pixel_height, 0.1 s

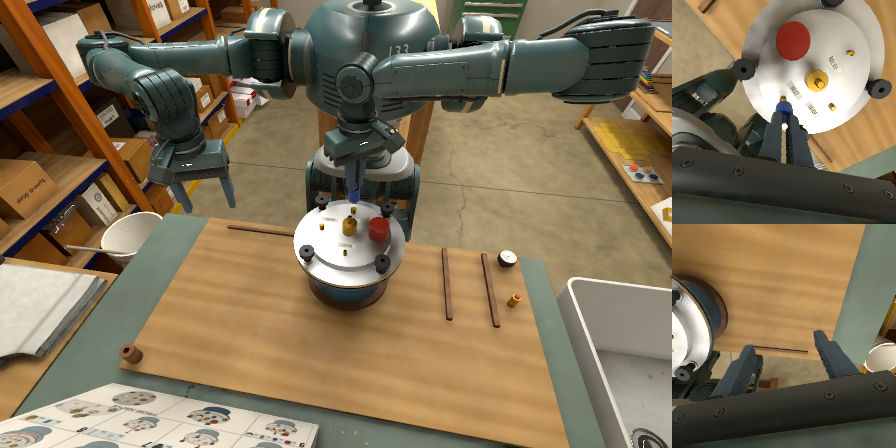R -245 410 432, 0 100 -1, -99 0 -17, 70. L 33 414 494, 0 100 0, -87 0 -50, 7. Base. Camera 676, -1 74 68, 100 1 0

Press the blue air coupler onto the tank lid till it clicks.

R209202265 L353183257500500500493
